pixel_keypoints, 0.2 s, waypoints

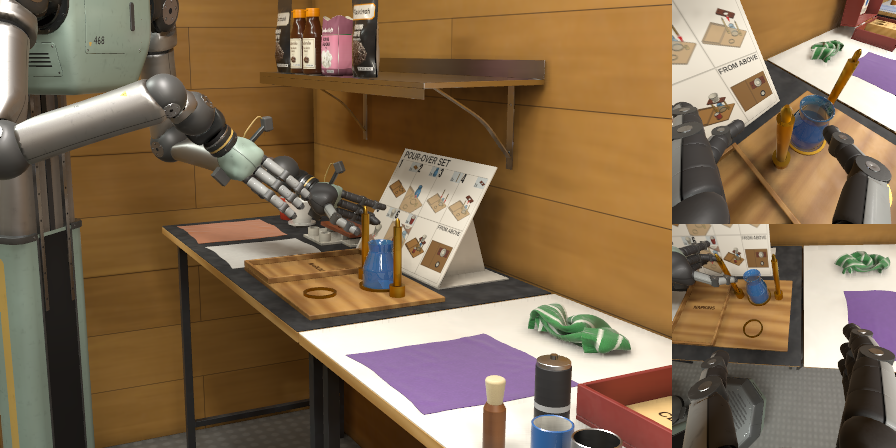R -109 -51 1649, 62 62 49, 51 16 -84, 126, tips 0 -75 145, 23 74 147, 0 74 147, -23 74 147. L 64 1 1976, 80 53 -27, -43 20 -88, 92, tips 0 56 145, 23 -98 133, 0 -54 147, -23 -102 129. Base. Camera 1333, -1 -98 -20

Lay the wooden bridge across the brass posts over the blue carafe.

R400397500425451500460467500i500500500m500500500r500500500 L480451502511500500532484503t500501500i500495495m500500500r500500500 B500500500
